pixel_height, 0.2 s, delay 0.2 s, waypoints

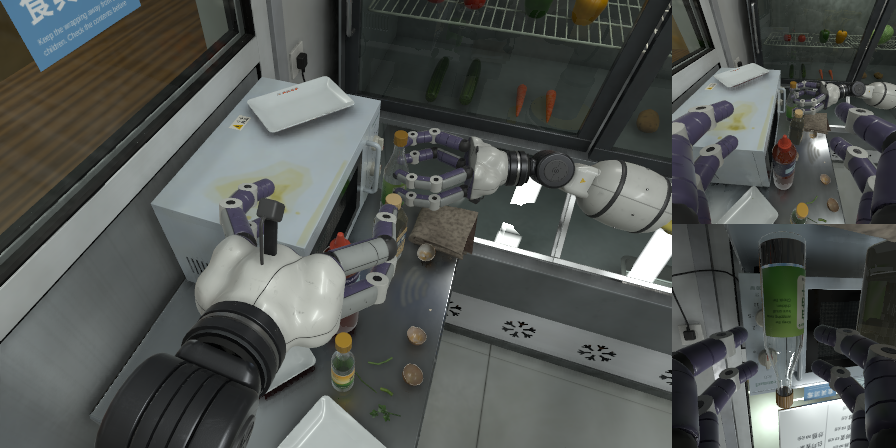R 164 720 798, -99 10 13, -13 0 -99, 96, tips 29 -65 234, 29 57 234, -29 57 234, -29 -55 234. L -22 454 392, 26 37 89, 96 0 -28, 150, tips 29 88 234, 29 -87 235, -29 -87 235, -29 88 235. Camera 871, 0 76 65, 100 0 0

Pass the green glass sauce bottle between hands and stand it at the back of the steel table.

R400166151500501500463t500520500i500481500m500481500r500519500 L321221417500500500501t500500500i500500500m500500500r500501500
